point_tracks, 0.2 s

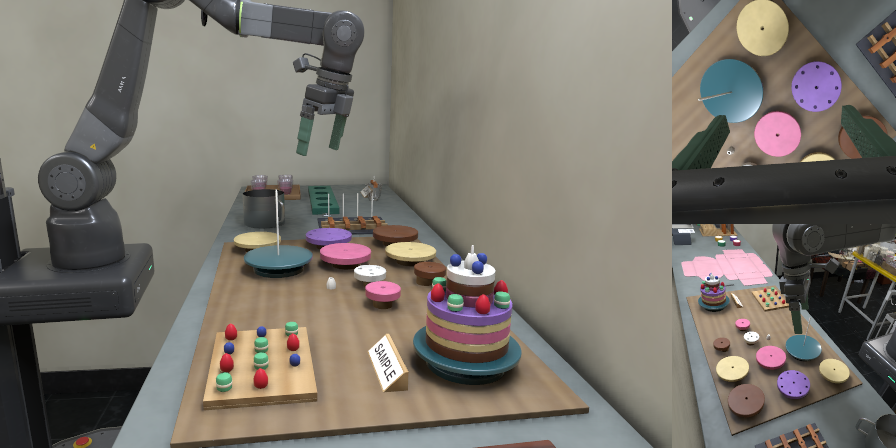R -34 -159 1057, -21 90 37, 52 -21 83, 110. Base. Camera 357, 0 -97 -25
0: (330.6, 86.3, 1.013)
1: (300.0, 148.1, 1.003)
2: (334.8, 142.4, 1.111)
base: (0.000, 0.000, 0.000)

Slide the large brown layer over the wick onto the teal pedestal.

0: (347.5, 92.9, 1.021)
1: (312.5, 152.6, 1.025)
2: (352.9, 146.9, 1.121)
